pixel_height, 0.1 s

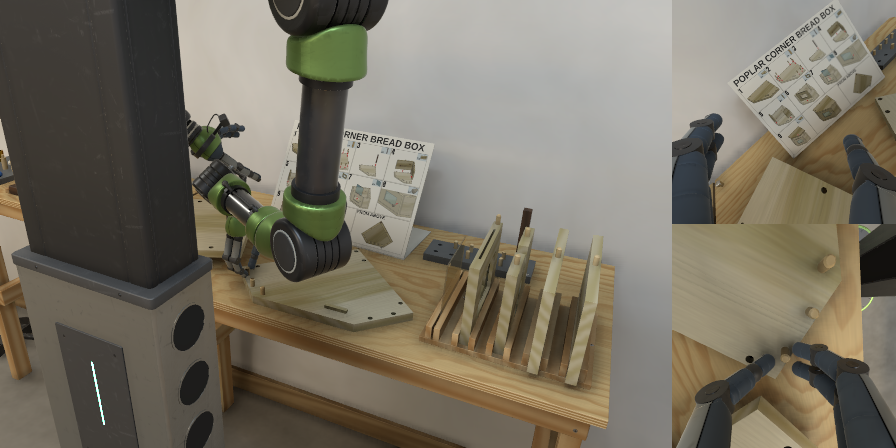R -191 628 1123, 0 100 1, -56 1 -83, 18, tips 0 -18 146, 12 18 147, -12 15 146. L -211 422 1320, 67 40 63, 39 54 -75, 126, tips 0 75 145, 12 -74 147, -12 -74 147. Base. Camera 654, 1 42 91, 100 -2 0

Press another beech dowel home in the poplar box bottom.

R245262035500500500501t500500500i500500500m500501500 L245152232 B500500500
